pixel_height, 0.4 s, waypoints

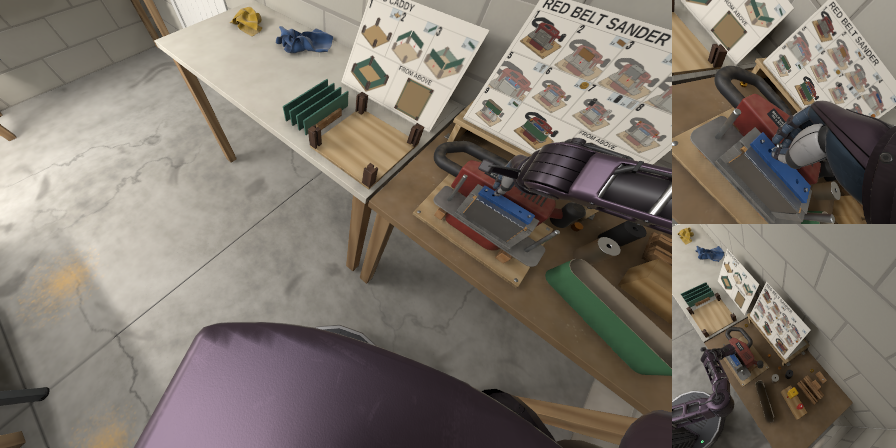R 347 437 324, 4 100 5, 53 -6 85, 3, tips 12 31 104, 20 46 105, 5 47 105, -8 34 53, -18 33 48. Base. Head 19 61. Camera 626, 0 88 48, 100 0 0

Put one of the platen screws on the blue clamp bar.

R497190184500500500497t500502499i499500500m500499500r500500501l500500501 B500500500
